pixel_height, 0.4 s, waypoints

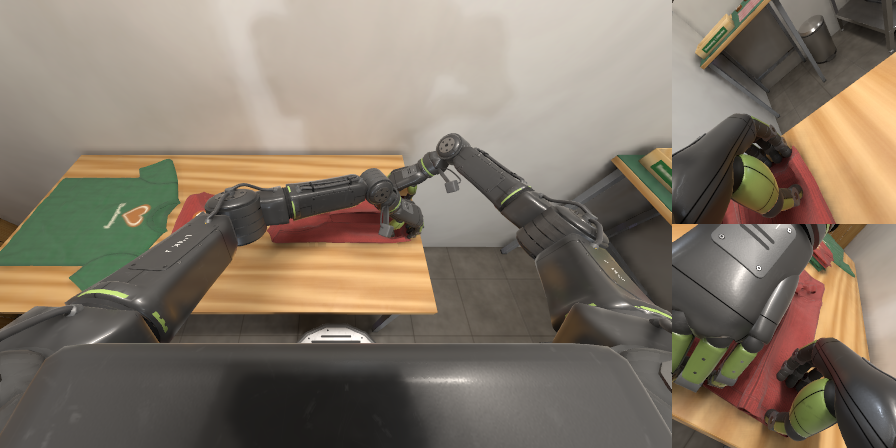R 192 578 446, 0 100 0, -100 0 0, 36, tips 15 20 125, 21 71 125, 4 71 126, -12 70 122, -28 73 109. L 194 579 326, 1 100 1, -100 1 1, 35, tips 15 -21 124, 21 -71 126, 4 -71 125, -13 -70 122, -28 -73 109. Base. Head 0 58. Camera 597, 0 85 53, 100 0 0

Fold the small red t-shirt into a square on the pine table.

R393202014500500500483t500509499i500492500m500490499r500490499l501491500 L398234013500500501487t500494500i500509500m500507500r500510500l500509500 B500500500
